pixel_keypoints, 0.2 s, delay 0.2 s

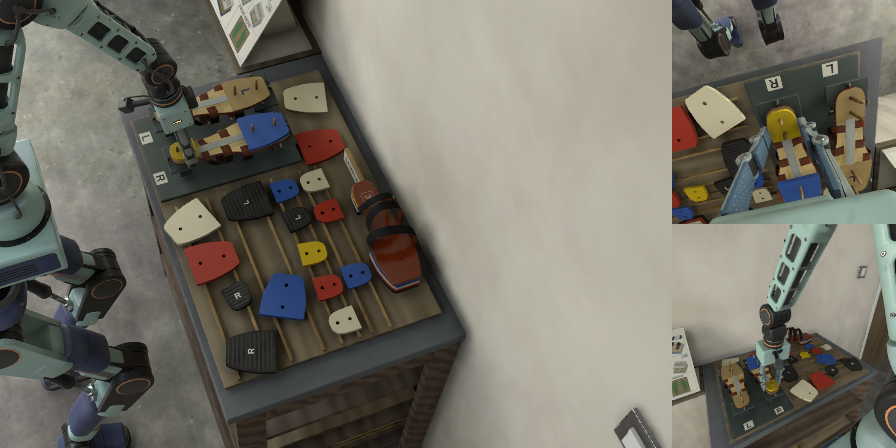R -313 -164 1868, 6 46 89, -39 -81 44, 48. Base. Camera 1612, 5 -53 -84

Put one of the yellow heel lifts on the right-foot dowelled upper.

R337333500356404498344360501 B500500500
